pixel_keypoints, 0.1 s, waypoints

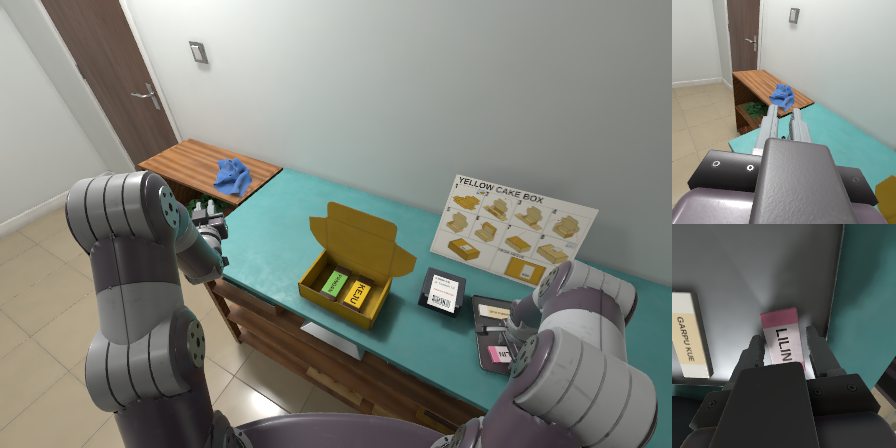R 484 363 788, 21 71 67, -2 69 -72, 59. L -344 -43 747, -32 -58 75, 95 -22 23, 19. Base. Camera 1626, 0 -72 -69

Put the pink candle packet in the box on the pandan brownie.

R681663501667677490675708511 L369516500 B500499501
